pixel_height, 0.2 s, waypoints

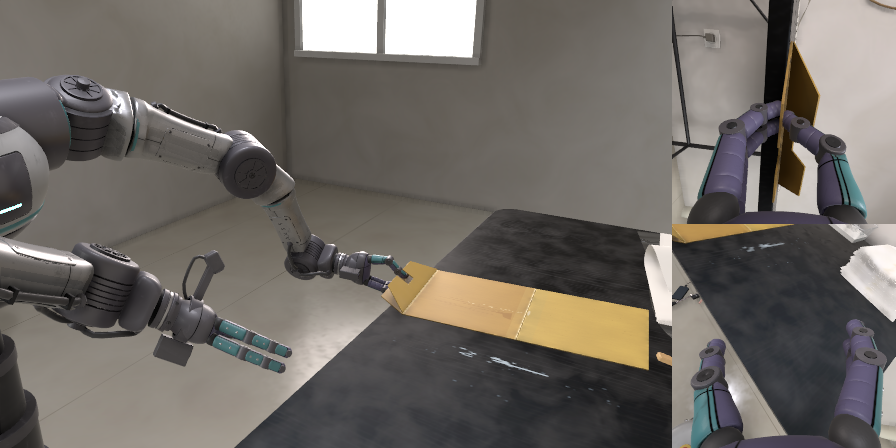R -73 322 518, 84 50 20, 38 -30 -87, 83, tips 0 -50 96, 8 49 97, -8 49 97. L 109 425 901, 95 9 -30, 8 -100 -3, 0, tips 0 2 95, 8 -5 96, -8 -5 96. Camera 428, 0 34 94, 100 0 0

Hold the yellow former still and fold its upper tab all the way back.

R263346106 L397278002500502500500t500477482i500519488m500519488
